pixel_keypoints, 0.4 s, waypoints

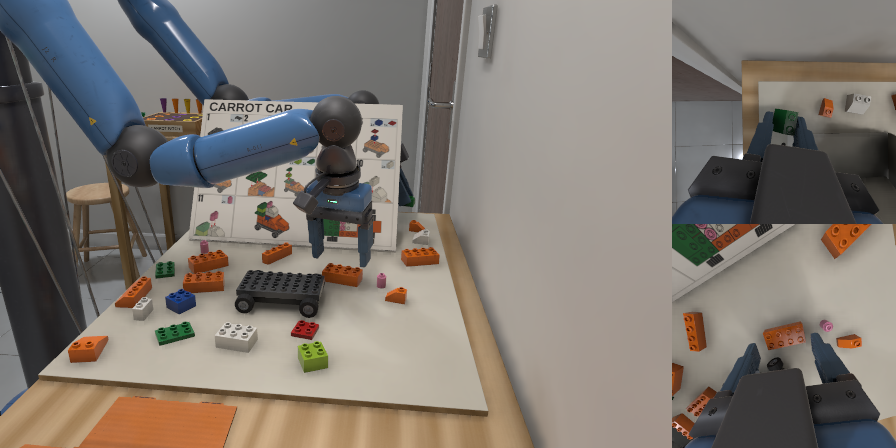R 9 48 802, 4 88 48, 93 15 -35, 74. L 159 -63 1103, 45 87 19, -28 34 -90, 31. Base. Camera 396, 1 -93 -36

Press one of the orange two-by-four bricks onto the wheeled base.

R504447505480537503532549508 L545388500567460513568456487 B500500500
